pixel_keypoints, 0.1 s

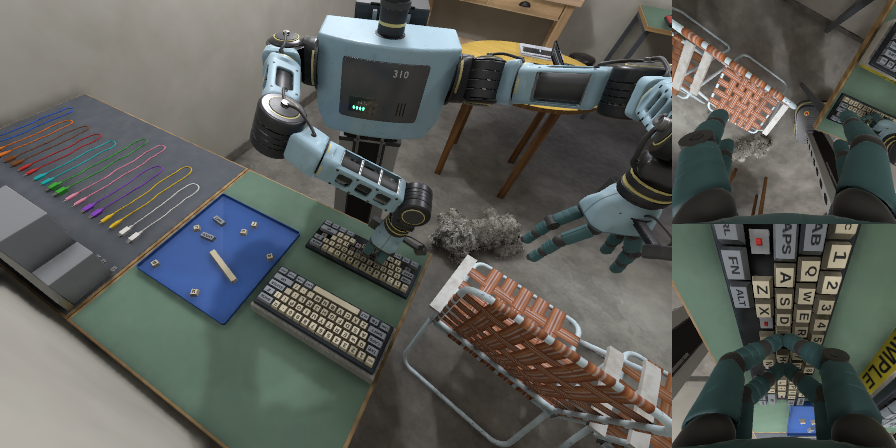R 96 75 780, -28 52 81, -47 66 -58, 0, tips 18 -7 131, 19 6 131, -19 5 131, -19 -5 131. L 393 46 501, -6 63 77, -99 -14 4, 112, tips 19 66 131, 19 -66 131, -19 -66 131, -19 66 131. Base. Camera 688, 6 -64 -77

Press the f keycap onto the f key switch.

R557503489537534490534542490t500516492i500475486m500477486r500523486 L792463499694530499774546499
